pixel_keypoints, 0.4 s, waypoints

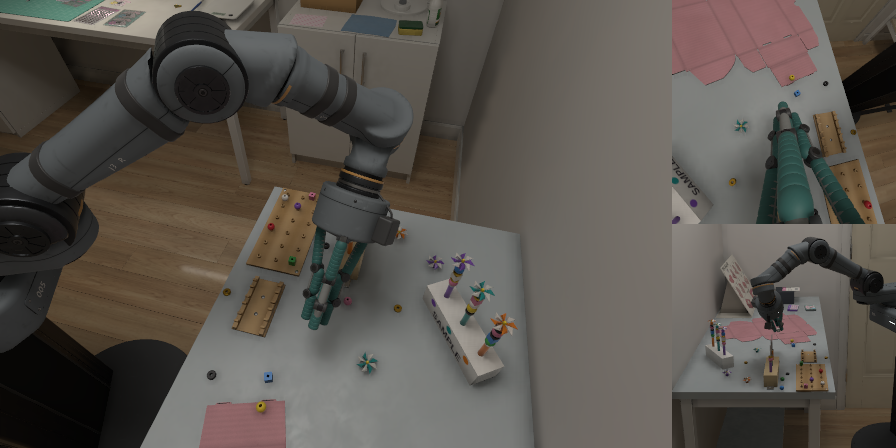R -30 139 577, -31 93 19, -84 -17 -52, 16. Base. Camera 647, 1 -64 -77

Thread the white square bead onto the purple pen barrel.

R496487477487597497478605484
